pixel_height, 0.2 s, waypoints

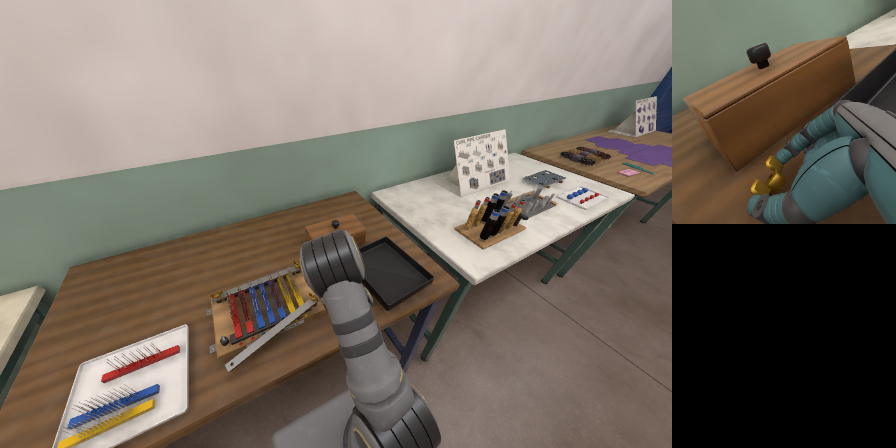R -27 629 559, -76 43 50, 55 0 84, 21, tips 13 15 105, 12 60 106, 6 37 57. Base. Head -26 38. Camera 652, 0 62 78, 100 0 0

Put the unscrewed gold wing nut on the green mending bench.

R327266016500500500485t500504499i500496499m500500500 B500500500
